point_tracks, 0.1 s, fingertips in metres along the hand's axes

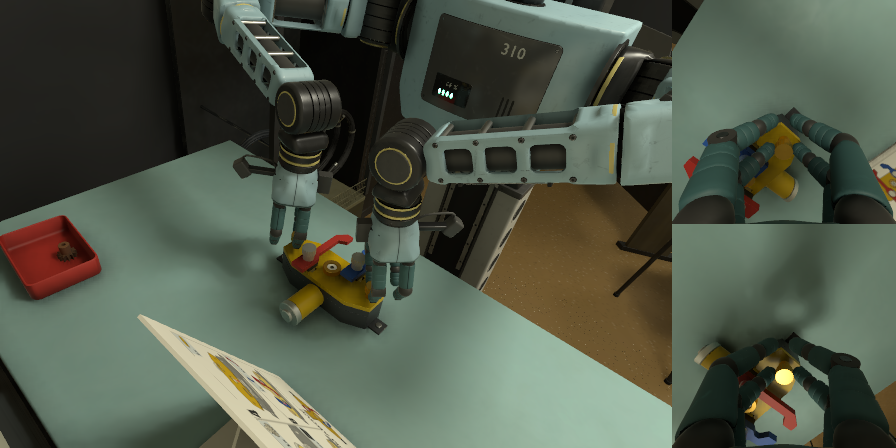R -81 15 687, -20 77 61, -5 -63 77, 10, tips 19 -13 131, 19 13 131, -19 17 132, -19 -17 132. L 72 91 621, -3 78 63, 5 63 -78, 11, tips 19 13 131, 19 -13 131, -19 -17 132, -19 17 132. Base. Camera 524, 12 -78 -62
0: (296.0, 170.2, 0.614)
1: (285.0, 238.0, 0.676)
2: (285.7, 226.1, 0.699)
3 thumb: (0.019, -0.013, 0.131)
4 index: (0.019, 0.013, 0.131)
5 middle: (-0.019, 0.017, 0.132)
6 ring: (-0.019, -0.017, 0.132)
10: (393.5, 221.1, 0.546)
11: (385.2, 292.2, 0.609)
12: (382.3, 276.8, 0.633)
13 thumb: (0.019, 0.013, 0.131)
14 index: (0.019, -0.013, 0.131)
15 middle: (-0.019, -0.017, 0.132)
16 ring: (-0.019, 0.017, 0.132)
base: (0.000, 0.000, 0.000)

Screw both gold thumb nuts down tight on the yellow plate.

0: (295.8, 170.7, 0.614)
1: (284.9, 236.2, 0.680)
2: (285.6, 228.3, 0.695)
3 thumb: (0.019, -0.003, 0.126)
4 index: (0.019, -0.002, 0.124)
5 middle: (-0.019, -0.001, 0.124)
6 ring: (-0.019, 0.002, 0.124)
10: (393.6, 221.8, 0.545)
11: (384.7, 290.1, 0.613)
12: (383.0, 280.1, 0.628)
13 thumb: (0.019, 0.002, 0.126)
14 index: (0.019, 0.004, 0.123)
15 middle: (-0.019, 0.002, 0.123)
16 ring: (-0.019, -0.004, 0.123)
